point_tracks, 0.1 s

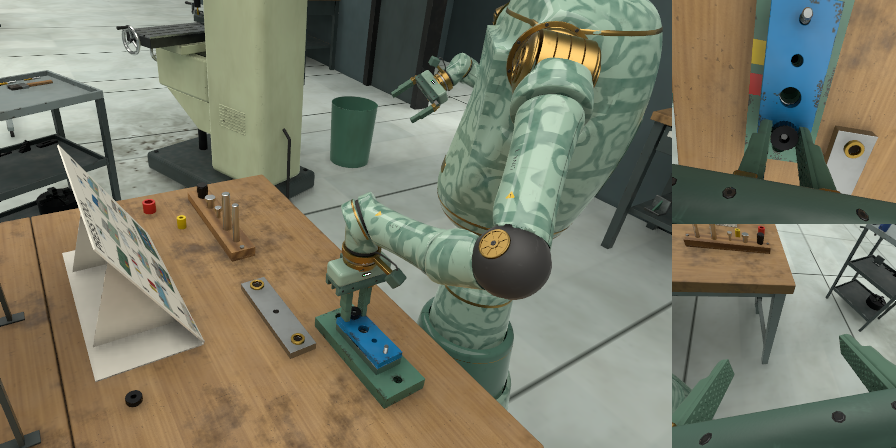R 214 -367 1518, -84 53 10, -42 -77 48, 110. L 35 168 936, -7 85 52, -87 21 -45, 26. Base. Camera 699, 8 -85 -52
0: (437.1, 83.6, 1.506)
1: (414.2, 118.9, 1.487)
2: (393.7, 91.6, 1.549)
10: (359.2, 259.7, 0.873)
11: (342.7, 313.8, 0.926)
12: (363.0, 306.9, 0.947)
base: (0.000, 0.000, 0.000)

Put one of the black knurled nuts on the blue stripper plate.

0: (437.1, 83.5, 1.505)
1: (414.1, 118.9, 1.486)
2: (393.7, 91.6, 1.548)
10: (359.1, 260.2, 0.873)
11: (342.2, 310.5, 0.934)
12: (363.5, 311.4, 0.936)
